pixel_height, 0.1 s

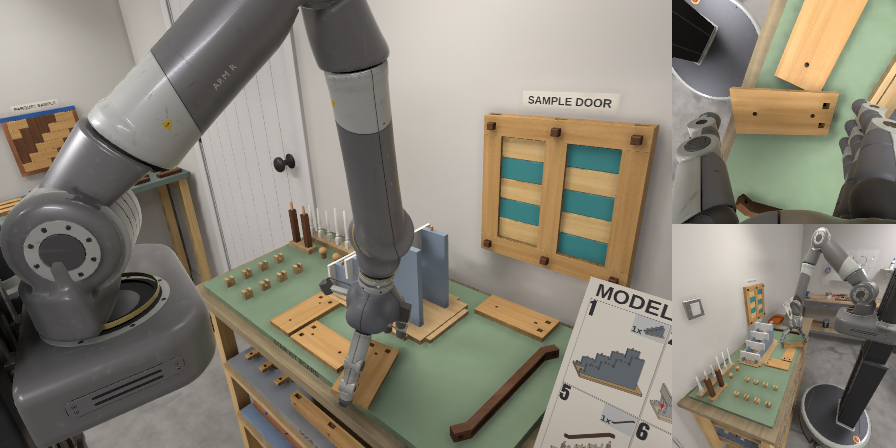R 0 580 676, -13 98 12, 46 -4 89, 152, tips 0 -99 173, 30 97 175, 0 96 175, -30 96 175. Base. Camera 647, -4 41 91, 99 11 0

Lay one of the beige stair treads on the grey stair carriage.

R368358062500500500499t500500500i500500500m500501501r500500501 B500500500
